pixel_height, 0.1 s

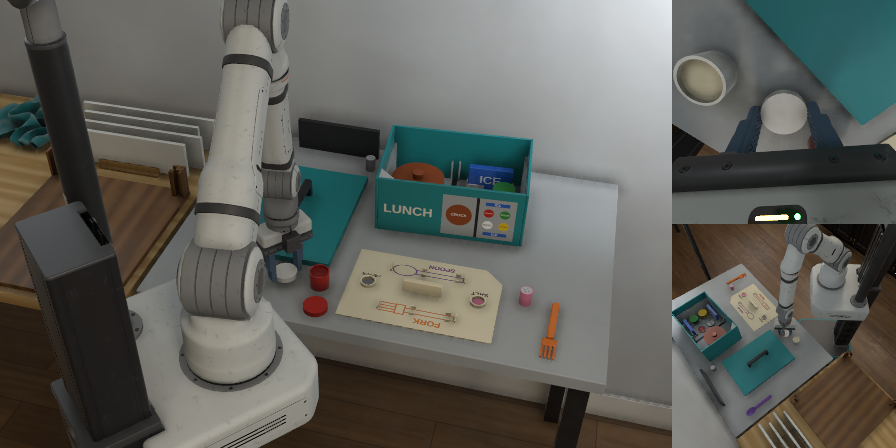R -119 1153 1322, 0 100 0, 84 0 54, 48. Base. Camera 1177, -1 62 79, 100 1 0

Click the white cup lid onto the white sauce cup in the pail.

R274253064500500500490 B500500500
